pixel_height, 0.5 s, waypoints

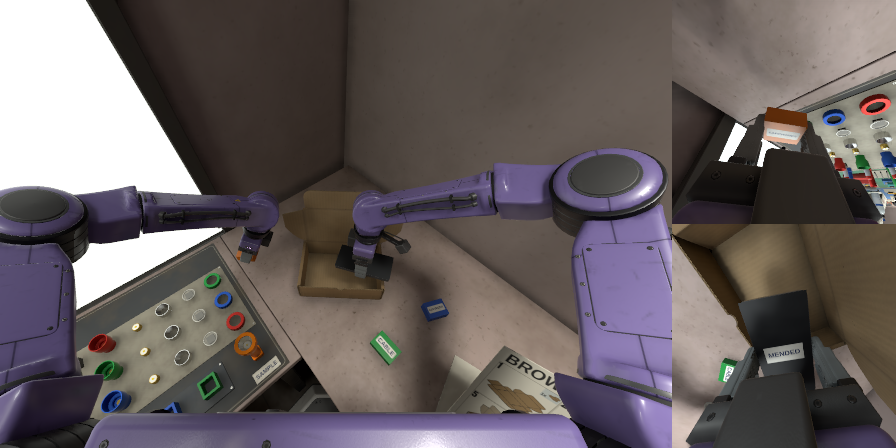R 78 612 348, 1 100 -1, 30 1 95, 74. L -256 631 394, -40 91 5, -12 0 -99, 51. Base. Head 0 52. Camera 735, 0 79 62, 100 0 0

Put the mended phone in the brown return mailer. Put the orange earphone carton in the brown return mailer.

R341258105501471501497 L251256112499492502498 B500500500
